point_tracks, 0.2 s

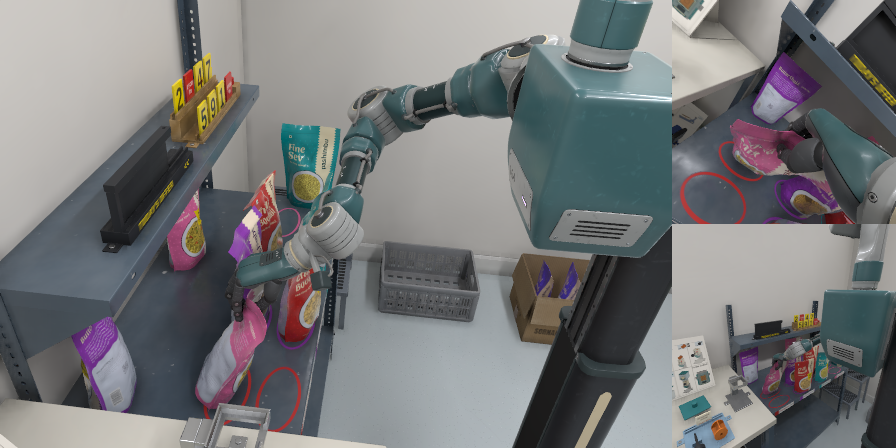R -150 157 929, -25 81 53, -97 -19 -17, 0, tips 18 51 119, 21 65 128, 4 62 126, -13 65 122, -27 83 109. Base. Camera 850, 5 -83 -55
0: (261.7, 259.6, 0.865)
1: (255.4, 313.2, 0.931)
2: (244.1, 311.3, 0.927)
3: (0.018, 0.051, 0.119)
4: (0.021, 0.065, 0.128)
5: (0.004, 0.062, 0.126)
6: (-0.013, 0.065, 0.122)
7: (-0.027, 0.083, 0.109)
base: (0.000, 0.000, 0.000)

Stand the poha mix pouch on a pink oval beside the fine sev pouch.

0: (230.1, 250.9, 0.853)
1: (236.1, 306.7, 0.919)
2: (224.4, 306.2, 0.917)
3: (0.019, 0.058, 0.116)
4: (0.021, 0.054, 0.125)
5: (0.004, 0.060, 0.125)
